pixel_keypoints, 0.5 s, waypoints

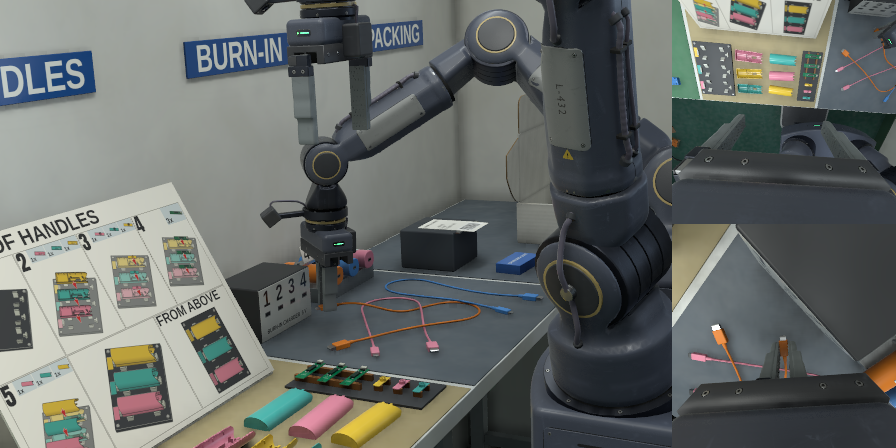R -14 121 1531, 2 97 23, -36 -21 91, 11. L 0 -111 1104, 6 98 21, 49 -22 84, 110. Base. Camera 488, -6 -98 -21

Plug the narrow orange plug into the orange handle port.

R515476545514585549517580542 L492192501526342501469365501 B500500500
